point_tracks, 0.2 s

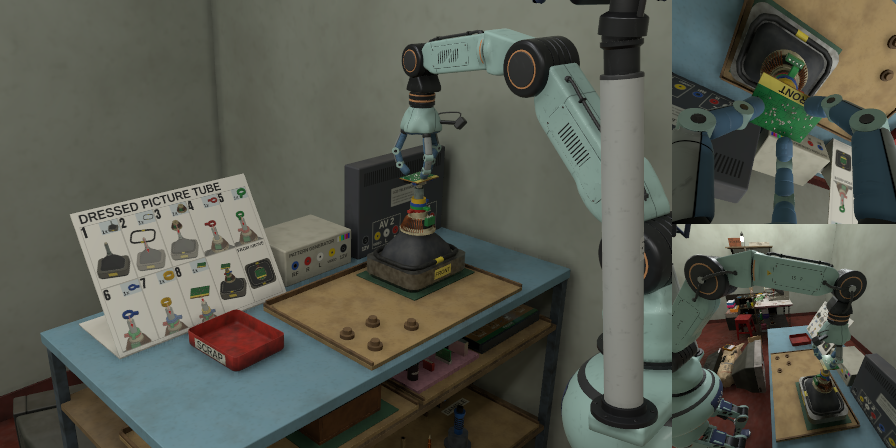R 195 -127 1613, 1 94 34, -74 24 -63, 44, tips 0 -30 147, 26 15 147, -27 16 147. Base. Camera 722, 0 -94 -35
0: (420.4, 117.6, 1.572)
1: (427.6, 166.0, 1.633)
2: (409.4, 171.1, 1.592)
3: (0.000, -0.030, 0.147)
4: (0.026, 0.015, 0.147)
5: (-0.027, 0.016, 0.147)
base: (0.000, 0.000, 0.000)

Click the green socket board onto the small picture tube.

0: (420.4, 117.6, 1.572)
1: (425.9, 166.5, 1.629)
2: (411.3, 170.6, 1.596)
3: (0.000, -0.022, 0.145)
4: (0.017, 0.010, 0.143)
5: (-0.018, 0.011, 0.143)
